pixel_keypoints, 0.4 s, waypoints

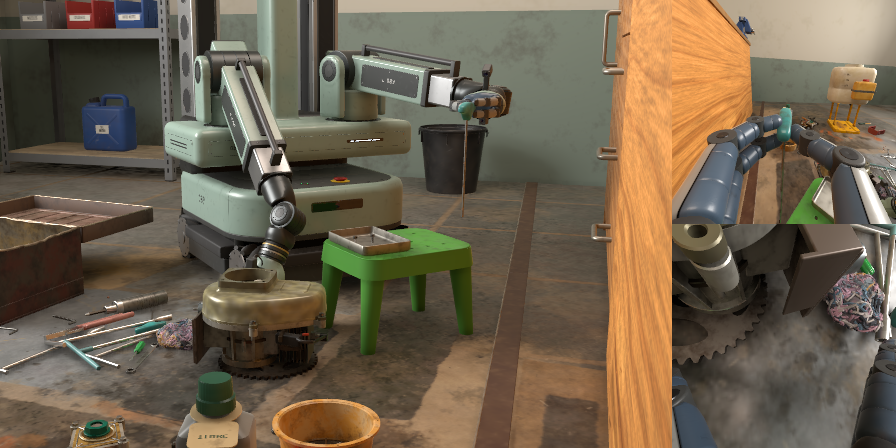R -190 210 1692, -36 90 -24, -89 -26 37, 126, tips 0 -110 119, 12 101 131, -12 100 132. L 269 -230 1632, -38 19 -91, -93 -8 37, 5, tips 0 13 145, 12 -10 145, -12 -8 146. Camera 585, 0 -98 -21

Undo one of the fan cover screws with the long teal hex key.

R428569487441663483376637477t500499498i500501499m500504496 L646320500628325499639326501t500483492i500517491m500515492
